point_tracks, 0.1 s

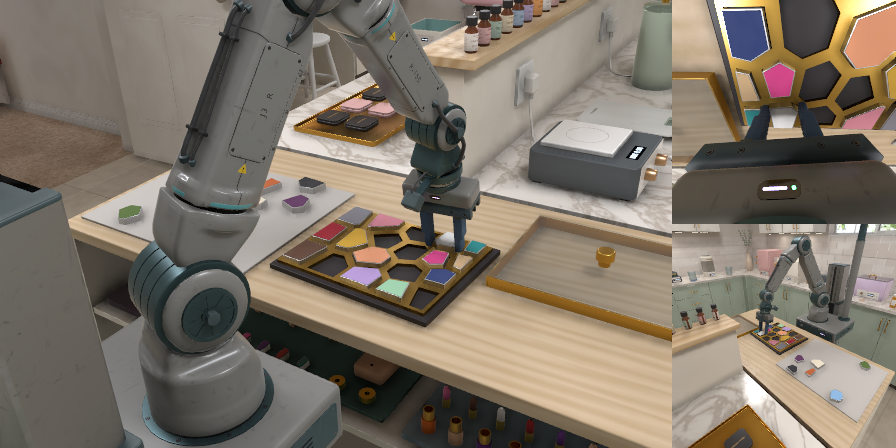R 178 27 1143, 15 77 62, -88 -18 45, 40. Camera 609, -5 -88 -47
0: (439.1, 180.3, 1.069)
1: (461.2, 242.9, 1.130)
2: (426.4, 235.7, 1.157)

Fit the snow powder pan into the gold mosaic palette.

0: (439.0, 182.1, 1.070)
1: (449.6, 242.2, 1.140)
2: (437.5, 239.7, 1.149)
